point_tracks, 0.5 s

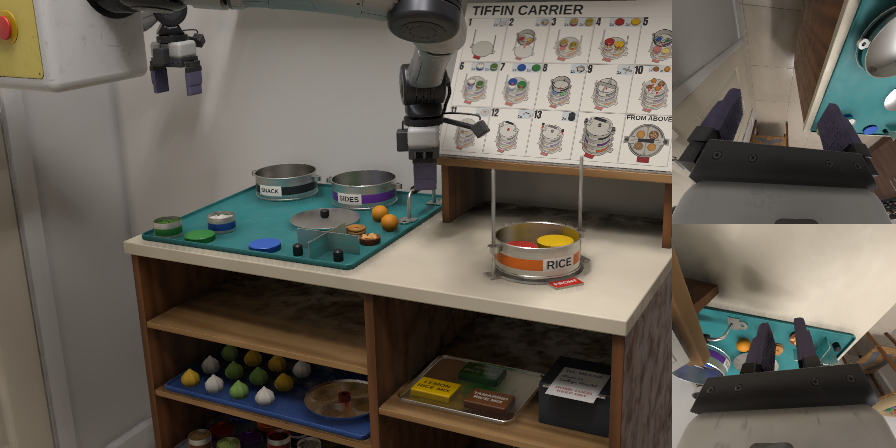R 160 -78 1634, 6 95 30, -12 30 -95, 26. L -354 -303 2044, 5 95 29, 80 13 -58, 94. Base. Camera 532, -5 -95 -29
0: (422.4, 113.1, 1.599)
1: (424.9, 176.3, 1.656)
2: (424.2, 182.9, 1.612)
10: (170.7, 32.5, 2.008)
11: (194.7, 88.3, 2.011)
12: (158.8, 85.9, 2.077)
base: (0.000, 0.000, 0.000)

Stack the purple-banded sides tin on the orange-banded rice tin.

0: (373.6, 106.2, 1.692)
1: (379.6, 166.2, 1.749)
2: (373.3, 172.3, 1.707)
10: (170.6, 32.4, 2.008)
11: (194.6, 88.1, 2.010)
12: (158.8, 85.8, 2.077)
